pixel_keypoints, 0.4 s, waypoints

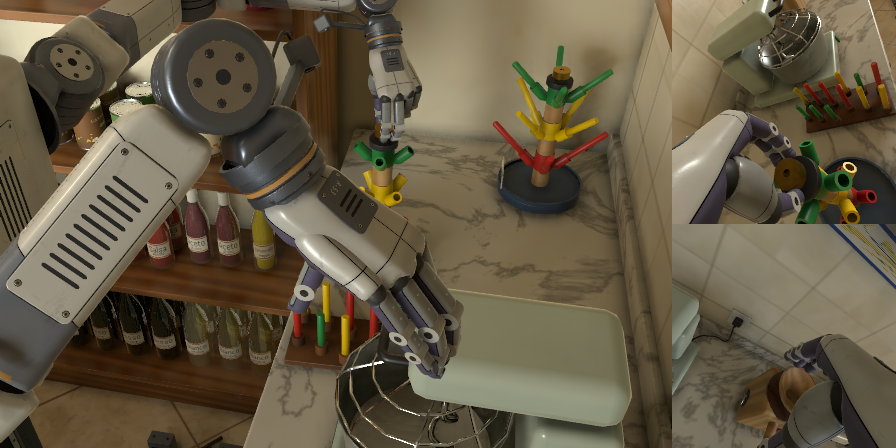R 26 74 566, 1 78 63, 93 22 -28, 96, tips 15 -12 123, 21 106 124, 4 106 125, -13 107 122, -28 104 102. L 86 -167 1273, 1 78 63, -27 -61 75, 30, tips 14 -23 124, 24 -68 125, 7 -68 125, -10 -43 56, -22 -42 51. Base. Camera 969, -1 -78 -63

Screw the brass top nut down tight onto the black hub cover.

R535455499 L550263500534350495561362506t500503500i500496500m500497500r500501503l501502502 B500500500
